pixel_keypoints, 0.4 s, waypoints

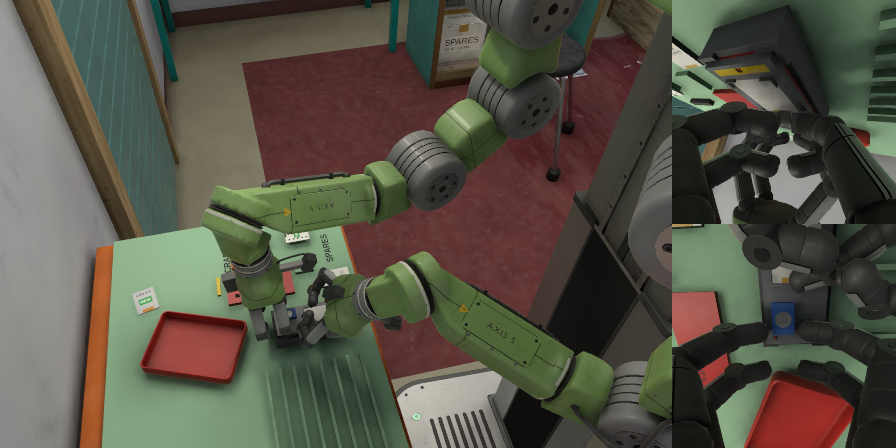R -102 155 944, 12 66 74, 22 71 -67, 22, tips 18 -19 130, 18 19 130, -18 19 130, -18 -19 130. L -45 152 935, -61 27 75, -23 84 -49, 0, tips 0 -1 146, 18 -11 108, -18 -11 109, -18 11 109. Base. Camera 1664, -2 -68 -73

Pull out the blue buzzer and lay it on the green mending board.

R422576504436622505440656501i500501500m500500500r500500500 L518622508471649508474632508t502505503i500500500m500500500r500500500 B500500500
